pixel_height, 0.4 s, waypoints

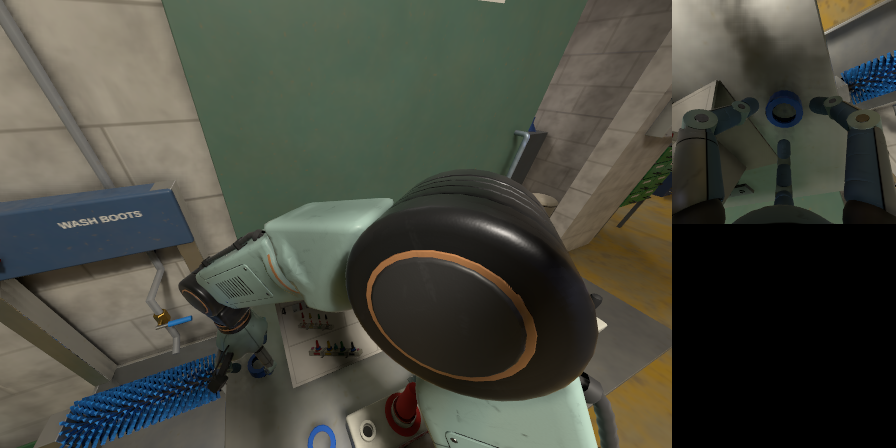R -179 529 245, 5 100 2, -82 3 57, 65, tips 0 -41 146, 36 20 147, -35 20 147. Base. Camera 575, 0 56 83, 100 0 0

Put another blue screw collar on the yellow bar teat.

R257360024500500500486t500507500i494496500m507496500 B500500500
